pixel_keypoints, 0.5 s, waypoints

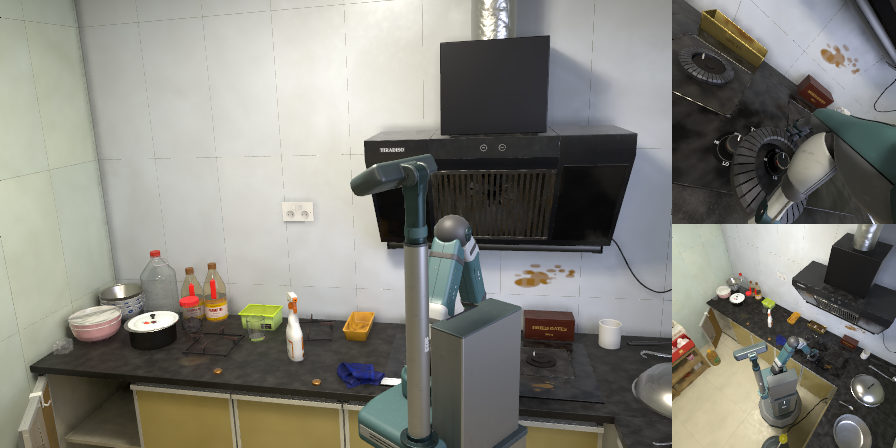R 503 450 1939, 5 97 24, 56 -22 80, 96, tips 14 -24 118, 22 104 125, 6 104 127. Base. Camera 1041, -5 -97 -23

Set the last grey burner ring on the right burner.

R676641541669697543682679538t498519505i498472504m500485500 B500500500
